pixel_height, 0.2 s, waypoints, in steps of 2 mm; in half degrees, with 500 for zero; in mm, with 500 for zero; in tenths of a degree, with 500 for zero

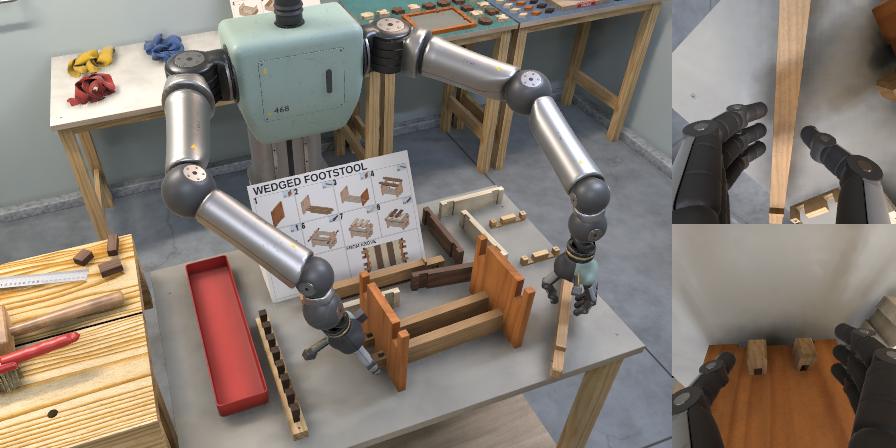R 18 1081 842, 30 90 30, -53 -11 84, 100, tips 0 -60 145, 23 58 147, 0 58 147, -23 58 147. L 508 1085 974, 3 100 -1, -93 3 35, 34, tips 0 26 145, 23 -25 147, 0 -26 146, -23 -26 146. Base. Camera 1995, -2 65 76, 100 3 0

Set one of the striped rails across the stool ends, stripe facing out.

R358348457500500500501t500500500i500500500m500500500r500499500 L564304447500500500495t500496498i500503500m500503500r500503500 B500500500
